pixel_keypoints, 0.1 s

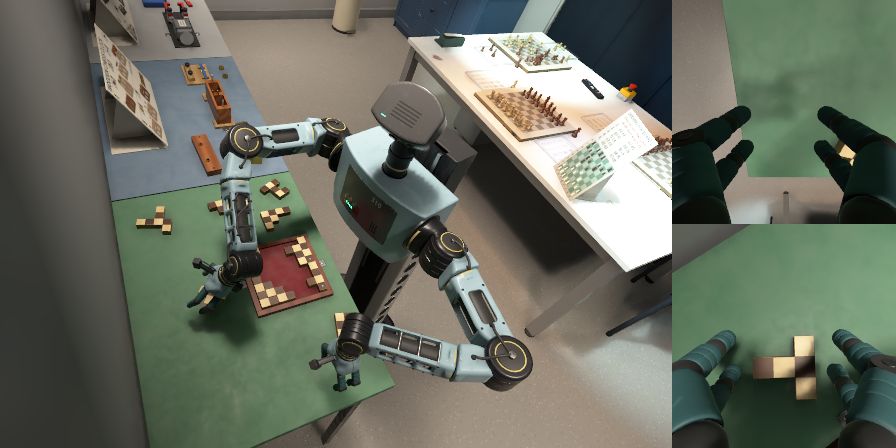R -364 186 1124, -65 40 65, 19 -74 65, 86, tips 19 -51 131, 19 51 131, -19 51 131, -19 -51 131. L 3 369 1027, -18 62 76, -40 -76 52, 59, tips 19 38 131, 19 -37 131, -19 -38 131, -19 38 131. Base. Camera 1101, 18 -62 -76

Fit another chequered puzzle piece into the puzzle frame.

R389579501360626497376573502t500500500i500500500m500500500r500500500 L510688500493692502507740498t500500500i500500500m500500500r500500500 B500500500
